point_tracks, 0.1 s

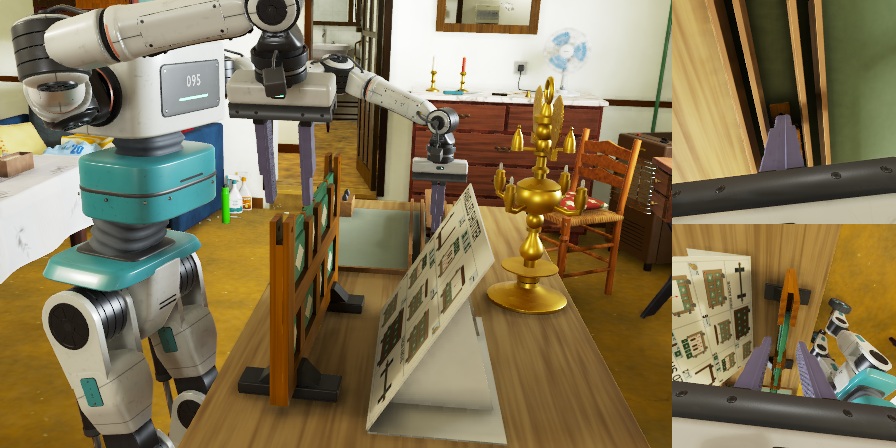R -63 -42 960, 2 83 56, -99 -6 14, 39. L 244 7 1737, -3 96 28, -99 -6 10, 0. Base. Camera 546, 3 -96 -29
0: (282.6, 110.4, 0.893)
1: (309.6, 193.2, 0.956)
2: (267.1, 190.7, 0.964)
10: (437.9, 177.9, 1.703)
11: (430.5, 225.4, 1.738)
12: (438.7, 225.9, 1.736)
base: (0.000, 0.000, 0.000)

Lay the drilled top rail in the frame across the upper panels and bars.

0: (282.7, 110.0, 0.893)
1: (309.7, 192.8, 0.956)
2: (267.2, 190.3, 0.964)
10: (437.8, 176.5, 1.718)
11: (430.5, 223.6, 1.753)
12: (438.6, 224.1, 1.751)
